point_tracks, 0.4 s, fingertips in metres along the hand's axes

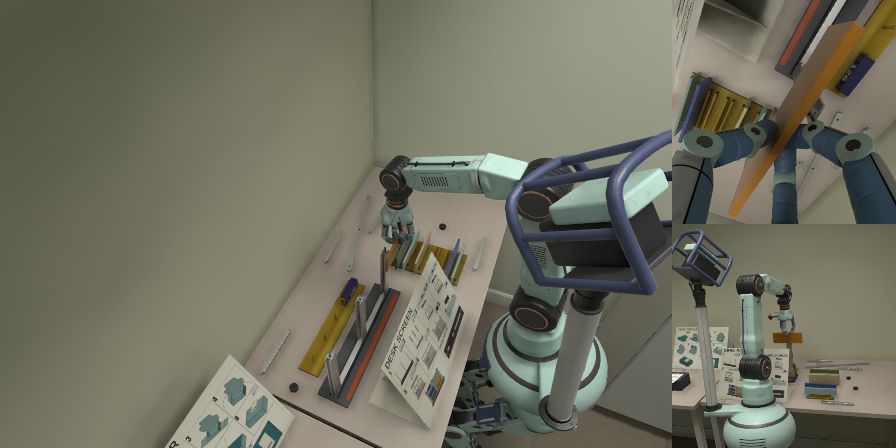R 179 45 1274, 9 69 72, -89 -28 37, 4, tips 0 -14 146, 7 4 144, -6 5 144. Base. Camera 1266, -8 -69 -72
0: (395.8, 209.4, 1.187)
1: (398.9, 239.1, 1.270)
2: (391.4, 236.8, 1.278)
3 thumb: (0.000, -0.014, 0.146)
4 index: (0.007, 0.004, 0.144)
5 middle: (-0.006, 0.005, 0.144)
base: (0.000, 0.000, 0.000)

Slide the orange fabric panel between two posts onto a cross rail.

0: (373.9, 220.4, 1.139)
1: (379.0, 251.2, 1.219)
2: (372.5, 249.3, 1.226)
3 thumb: (0.000, 0.004, 0.136)
4 index: (0.002, -0.009, 0.138)
5 middle: (-0.001, -0.007, 0.138)
